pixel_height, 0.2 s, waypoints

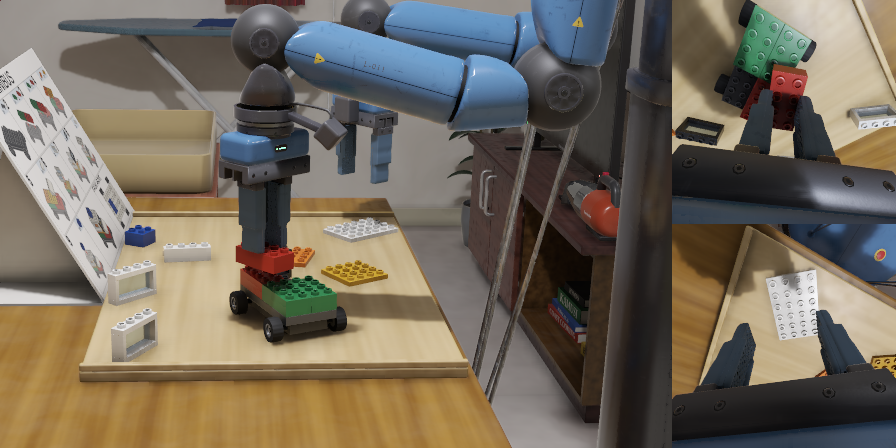R 49 378 1639, 0 100 0, 66 0 -75, 62. L -73 362 1217, 0 100 0, -69 0 -73, 24. Base. Camera 482, 1 27 96, 100 -2 0

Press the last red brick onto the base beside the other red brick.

R362169104 L287236105500537500489 B500500500
